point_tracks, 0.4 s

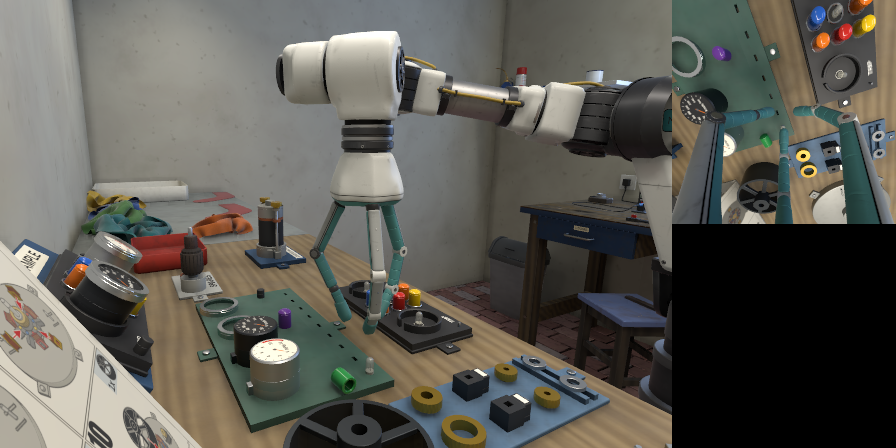R 36 115 506, 0 98 21, 93 8 -36, 34, tips 0 -23 199, 20 11 200, -21 12 200. Camera 1126, 1 -98 -20
0: (364.9, 220.9, 0.481)
1: (343.1, 311.3, 0.516)
2: (384.3, 318.0, 0.496)
3: (0.000, -0.023, 0.199)
4: (0.020, 0.011, 0.200)
5: (-0.021, 0.012, 0.200)

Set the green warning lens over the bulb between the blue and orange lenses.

0: (353.6, 230.5, 0.449)
1: (334.7, 323.5, 0.490)
2: (371.1, 337.2, 0.457)
